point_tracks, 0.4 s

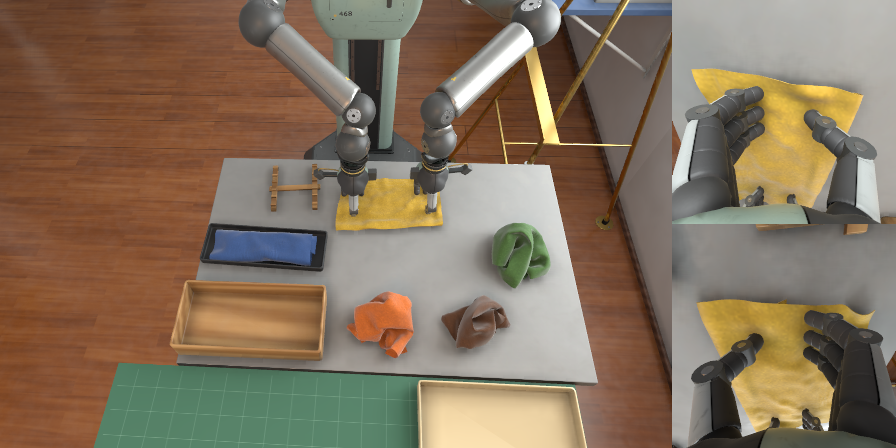R 45 -60 1312, 3 51 86, -1 -86 51, 44, tips 0 -32 145, 23 30 147, 0 30 147, -23 29 147. L 240 -65 1308, 5 52 85, 2 85 -52, 43, tips 0 32 144, 23 -30 147, 0 -30 147, -23 -29 147. Base. Camera 1870, -4 -54 -84
0: (352.0, 173.1, 1.209)
1: (352.5, 210.4, 1.296)
2: (351.7, 190.1, 1.328)
3: (0.000, -0.032, 0.145)
4: (0.023, 0.030, 0.147)
5: (0.000, 0.030, 0.147)
6: (-0.023, 0.029, 0.147)
10: (431.7, 170.5, 1.205)
11: (427.6, 208.3, 1.291)
12: (424.8, 188.4, 1.324)
13: (0.000, 0.032, 0.144)
14: (0.023, -0.030, 0.147)
15: (0.000, -0.030, 0.147)
16: (-0.023, -0.029, 0.147)
base: (0.000, 0.000, 0.000)

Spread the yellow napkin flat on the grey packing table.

0: (352.4, 176.5, 1.207)
1: (352.6, 210.5, 1.299)
2: (351.8, 194.2, 1.324)
3: (0.000, -0.026, 0.145)
4: (0.023, 0.022, 0.147)
5: (0.000, 0.022, 0.147)
6: (-0.023, 0.020, 0.147)
10: (432.1, 174.1, 1.202)
11: (427.5, 208.5, 1.294)
12: (425.3, 192.4, 1.319)
13: (0.000, 0.025, 0.145)
14: (0.023, -0.022, 0.147)
15: (0.000, -0.022, 0.147)
16: (-0.023, -0.020, 0.147)
